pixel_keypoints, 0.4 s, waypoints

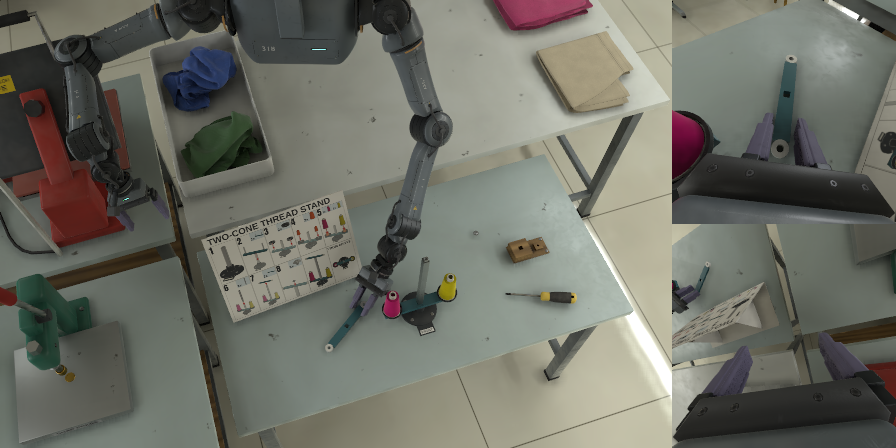R -506 -14 1836, 31 63 71, -94 32 13, 94. L 70 249 2027, -44 86 27, -78 -51 35, 31. Base. Camera 1899, -4 -50 -86

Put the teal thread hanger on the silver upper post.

R289447500331481500293501500 L541573501520621498525627504 B500500500
